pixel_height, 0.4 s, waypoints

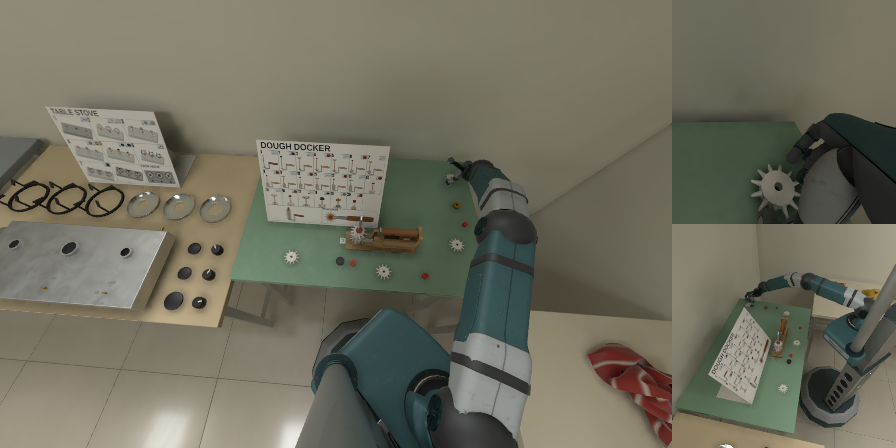R 494 751 625, -22 95 24, 73 0 68, 36, tips 15 12 112, 15 82 114, 7 43 74. Base. Head 50 62. Camera 763, 0 88 47, 100 0 0

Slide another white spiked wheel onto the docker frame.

R449177002500500500501t500500500i500500500m500500500 B500500500
